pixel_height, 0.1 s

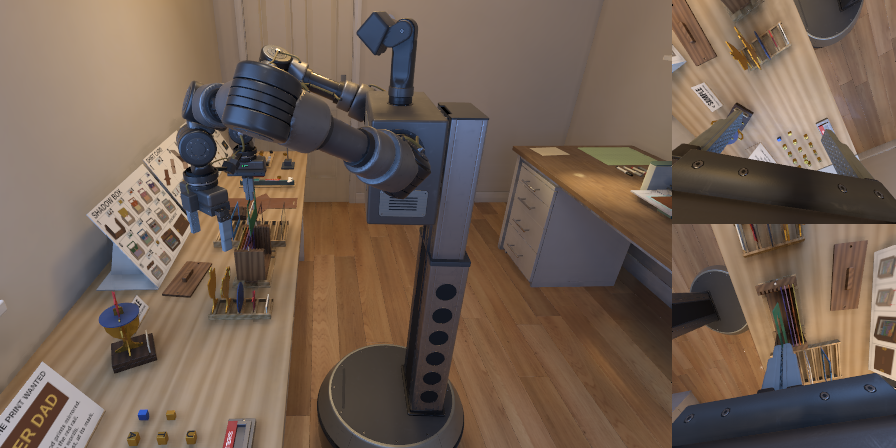R -263 524 1171, 0 100 1, -100 0 -3, 1. L -274 454 796, 0 100 0, 76 0 -66, 110. Base. Camera 793, 0 47 88, 100 -1 0

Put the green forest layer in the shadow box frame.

R247200260500500500499 L210235339 B500500500
